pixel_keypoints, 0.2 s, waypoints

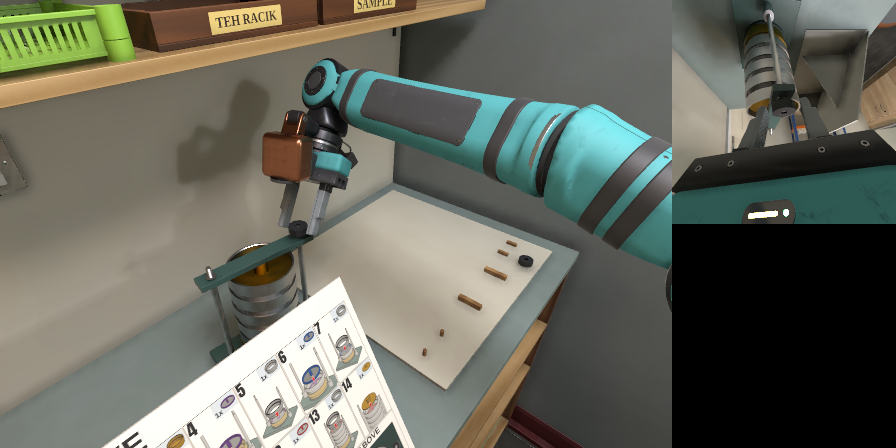R -61 0 633, -26 97 -1, 88 23 -42, 44. Base. Camera 1407, -3 -83 -56

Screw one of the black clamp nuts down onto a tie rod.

R483394501452494492473504508 B500500500
